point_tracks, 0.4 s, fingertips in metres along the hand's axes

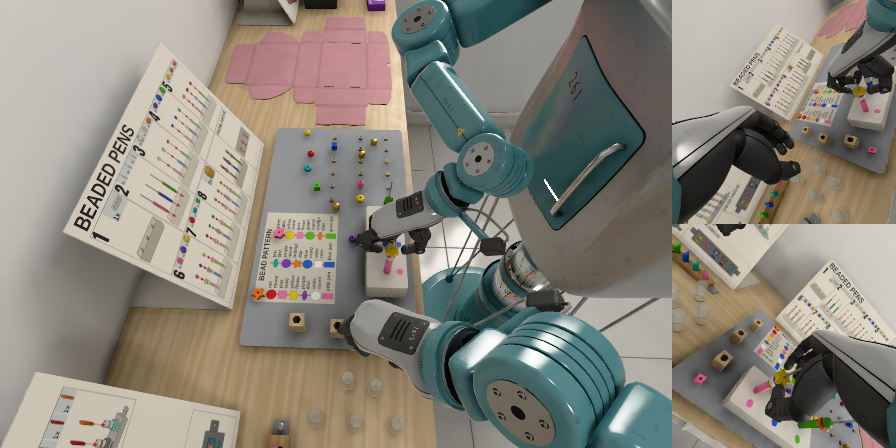R 90 46 614, 1 55 84, -100 -4 3, 16, tips 17 24 107, 17 68 108, 6 43 71. L 54 149 437, 1 55 84, 85 44 -29, 20, tips 15 -29 125, 24 -64 125, 7 -65 126. Base. Camera 660, -1 -55 -84
0: (399.6, 208.3, 0.514)
1: (400.6, 251.2, 0.614)
2: (378.5, 250.3, 0.615)
3 thumb: (0.017, 0.024, 0.107)
4 index: (0.017, 0.068, 0.108)
5 middle: (0.006, 0.043, 0.071)
10: (393.9, 315.3, 0.337)
11: (396.5, 359.6, 0.432)
12: (366.0, 341.0, 0.443)
13 thumb: (0.015, -0.029, 0.125)
14 index: (0.024, -0.064, 0.125)
15 middle: (0.007, -0.065, 0.126)
base: (0.000, 0.000, 0.000)

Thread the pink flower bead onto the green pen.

0: (400.2, 205.8, 0.509)
1: (401.8, 249.4, 0.609)
2: (378.2, 248.5, 0.610)
3 thumb: (0.017, 0.023, 0.107)
4 index: (0.017, 0.069, 0.108)
5 middle: (0.006, 0.043, 0.074)
14 index: (0.024, -0.065, 0.125)
